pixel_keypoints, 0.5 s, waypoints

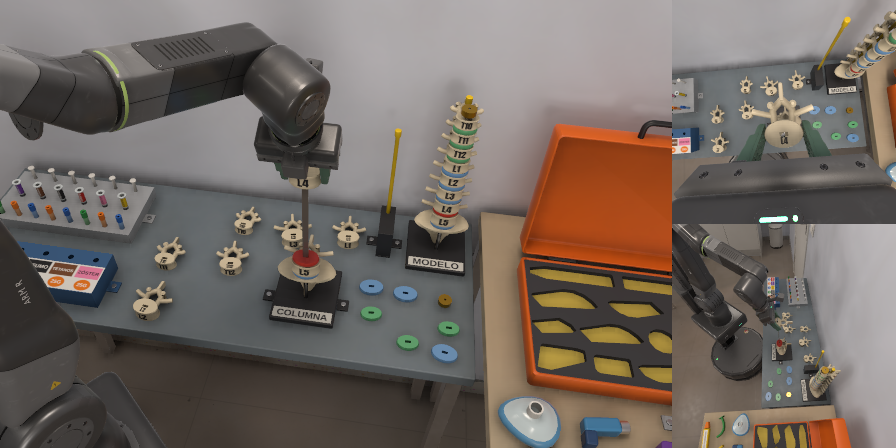R -47 -77 869, 3 33 94, 99 12 -8, 50. Base. Camera 903, 3 -69 -72

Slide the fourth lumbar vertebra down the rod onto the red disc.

R458460561449473559488480560 B500500500
